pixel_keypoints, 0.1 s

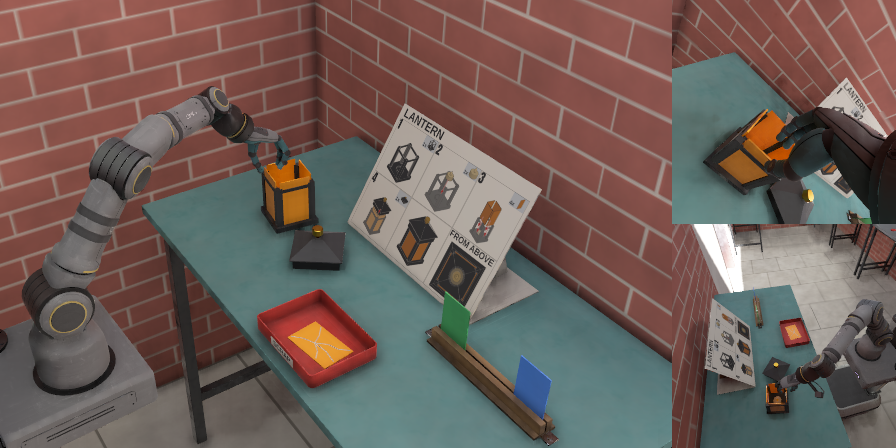R -146 -130 1848, 10 80 59, 91 -32 28, 30, tips 13 18 105, 18 61 105, 3 59 105. Base. Camera 1101, 0 -82 -57

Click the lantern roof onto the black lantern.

R431335478430413480454401479t500497500i500504500m500504500 B500500500
